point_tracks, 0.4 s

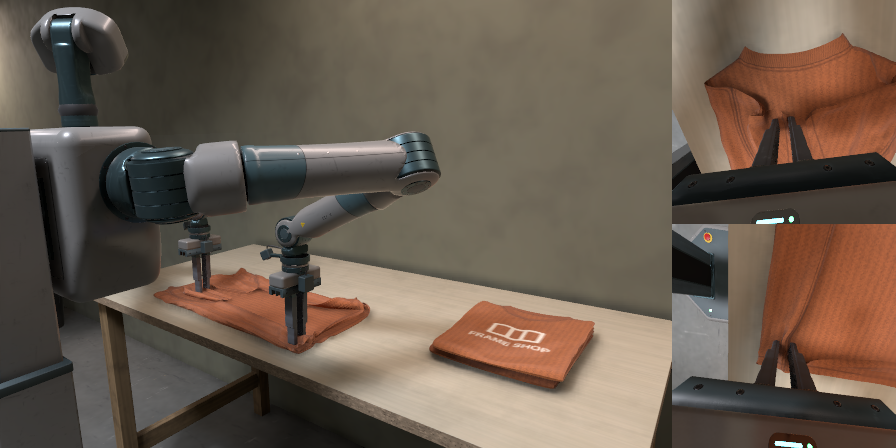R -94 271 1158, 1 99 17, 63 -13 76, 18. L -426 206 1545, 1 99 16, 64 -13 76, 17. Base. Camera 503, -3 -98 -19
0: (294.8, 287.9, 1.138)
1: (290.3, 338.6, 1.143)
2: (301.3, 333.7, 1.172)
10: (199.7, 250.8, 1.525)
11: (206.7, 286.0, 1.559)
12: (196.7, 288.8, 1.531)
base: (0.000, 0.000, 0.000)

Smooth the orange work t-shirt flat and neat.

0: (293.2, 288.8, 1.134)
1: (290.2, 338.9, 1.143)
2: (298.3, 335.3, 1.164)
10: (198.4, 251.5, 1.522)
11: (204.0, 287.2, 1.551)
12: (196.9, 289.2, 1.531)
